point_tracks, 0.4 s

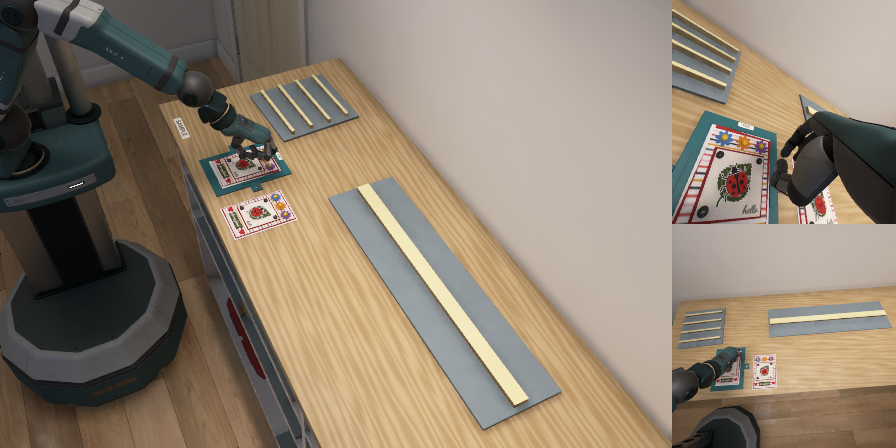R -186 -148 1528, 0 68 73, 100 5 -4, 0, tips 18 36 106, 19 57 108, 7 43 71. Base. Camera 1063, 0 -68 -73
0: (251.3, 119.3, 1.441)
1: (251.6, 159.9, 1.529)
2: (260.0, 160.3, 1.528)
3: (0.018, 0.036, 0.106)
4: (0.019, 0.057, 0.108)
5: (0.007, 0.043, 0.071)
base: (0.000, 0.000, 0.000)

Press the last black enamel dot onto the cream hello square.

0: (239.2, 120.1, 1.376)
1: (233.8, 161.4, 1.467)
2: (255.6, 163.9, 1.461)
3: (0.016, 0.015, 0.108)
4: (0.016, 0.079, 0.109)
5: (0.007, 0.043, 0.074)
